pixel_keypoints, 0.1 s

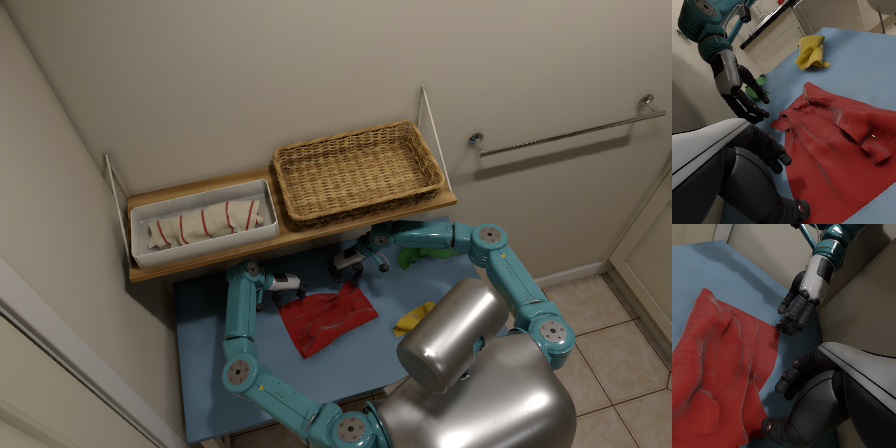R 35 164 1537, 6 65 76, -100 3 5, 33, tips 15 24 124, 21 71 125, 4 72 125. L -134 226 1503, 5 64 77, -89 38 -25, 44, tips 15 -17 124, 21 -77 125, 4 -76 125. Base. Camera 1386, -3 -61 -79

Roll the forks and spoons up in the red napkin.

R508542503517577502503576504t500501500i500499500m500499500 L449578502442619503465603504t500500500i500500500m500500500 B500500500
